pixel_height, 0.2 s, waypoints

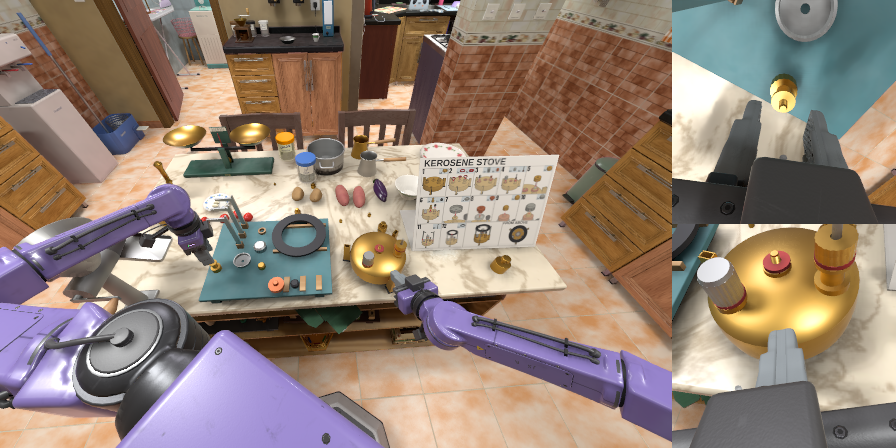R 167 609 337, -28 52 81, 94 -1 33, 0. L -371 585 394, 0 100 0, 41 0 -91, 37. Base. Head 31 49. Camera 703, 0 75 66, 100 0 0

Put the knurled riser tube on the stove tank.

R394277084497500500500 L209258098500500500500 B500500500 E499500
